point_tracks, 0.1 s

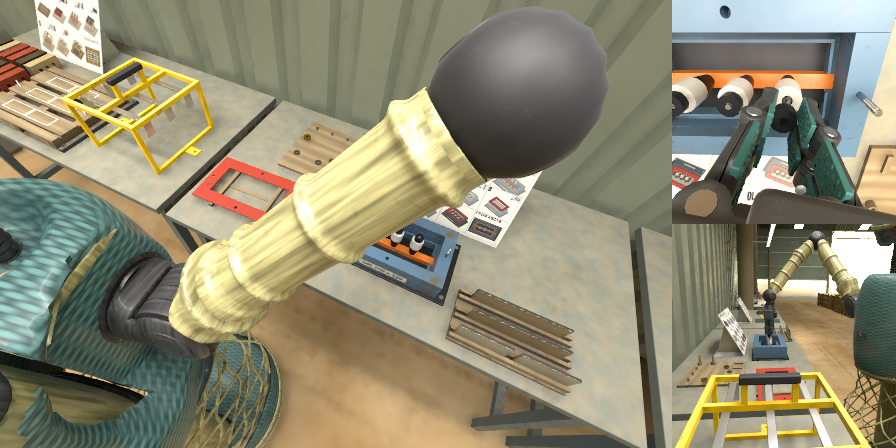R 137 -29 898, -5 57 82, -73 -58 36, 22. Base. Camera 863, 5 -57 -82
0: (390.1, 185.3, 0.799)
1: (387.8, 217.1, 0.890)
2: (376.5, 208.9, 0.905)
base: (0.000, 0.000, 0.000)

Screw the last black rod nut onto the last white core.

0: (389.7, 186.5, 0.803)
1: (384.4, 216.0, 0.898)
2: (379.0, 212.0, 0.905)
